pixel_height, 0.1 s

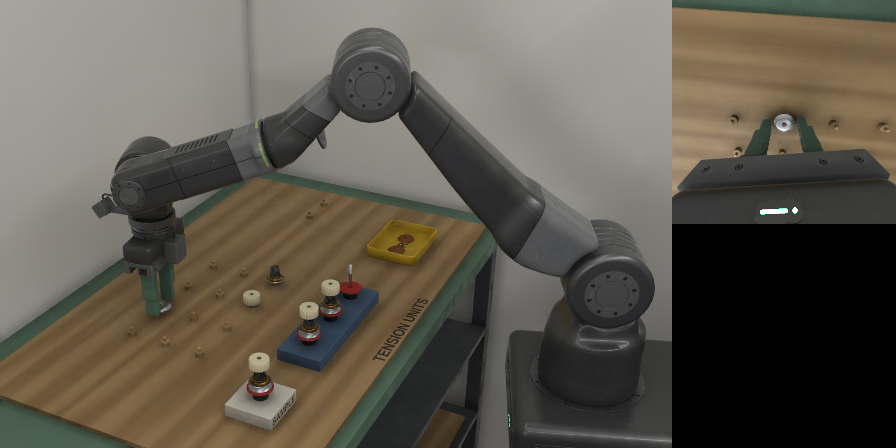R -271 749 1205, 0 100 -1, 30 0 95, 38. Camera 780, 0 46 89, 100 0 0

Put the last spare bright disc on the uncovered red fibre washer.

R159299030500500500483
